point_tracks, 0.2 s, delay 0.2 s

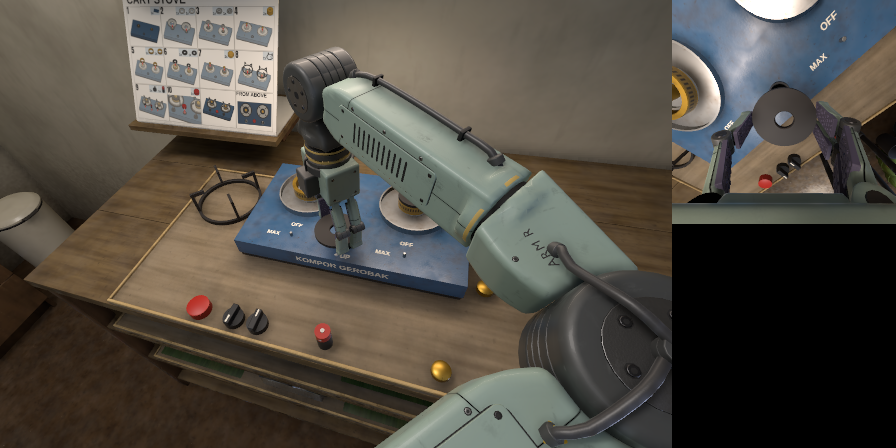R 0 4 560, 7 68 73, 48 62 -62, 76. Base. Camera 554, -8 -67 -74
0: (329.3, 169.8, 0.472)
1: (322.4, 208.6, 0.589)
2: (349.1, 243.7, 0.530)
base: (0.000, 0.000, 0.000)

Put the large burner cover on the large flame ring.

0: (307.8, 129.5, 0.532)
1: (310.7, 171.4, 0.649)
2: (322.3, 199.4, 0.592)
